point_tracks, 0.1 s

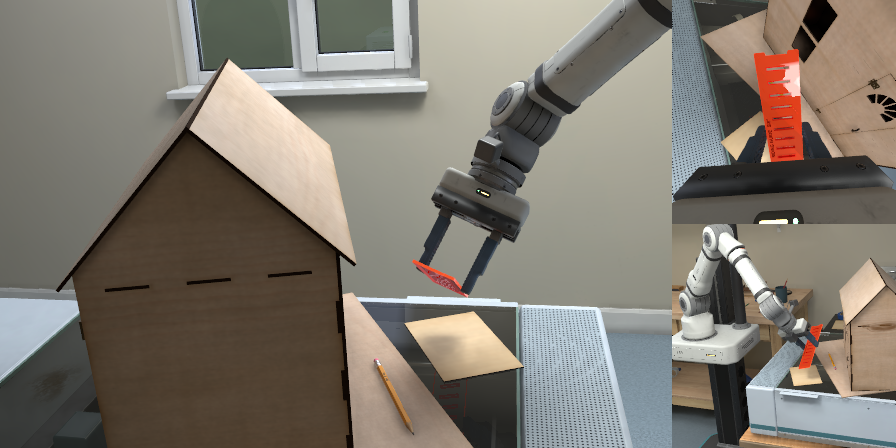R 137 61 930, -46 89 -7, -86 -42 31, 50. Camera 1437, -7 -94 -34
0: (488.3, 187.1, 0.938)
1: (471.0, 285.0, 0.919)
2: (420.3, 260.3, 0.941)

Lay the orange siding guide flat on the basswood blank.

0: (482.6, 188.4, 0.942)
1: (475.5, 287.2, 0.935)
2: (426.1, 269.5, 0.948)
